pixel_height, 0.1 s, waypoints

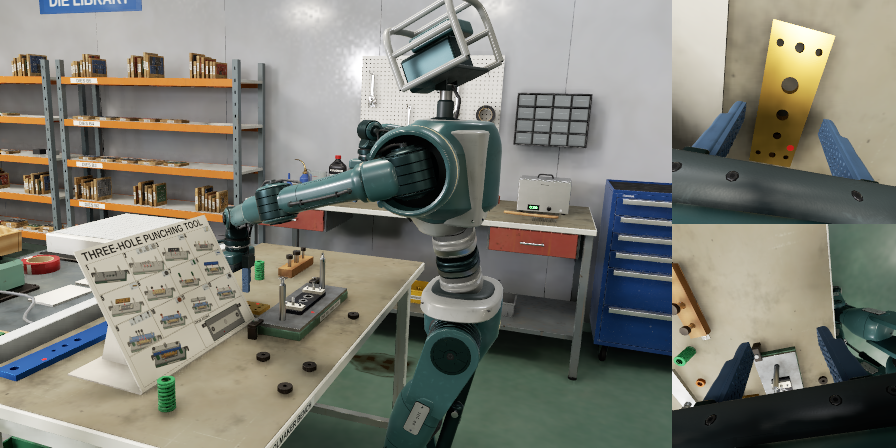R 103 294 1740, 0 100 0, 94 0 -34, 68. L -256 520 1500, 0 100 0, 38 0 92, 78. Base. Camera 561, 1 21 98, 100 -2 0

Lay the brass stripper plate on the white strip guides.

R366198268501501500500 L236294033 B500500500
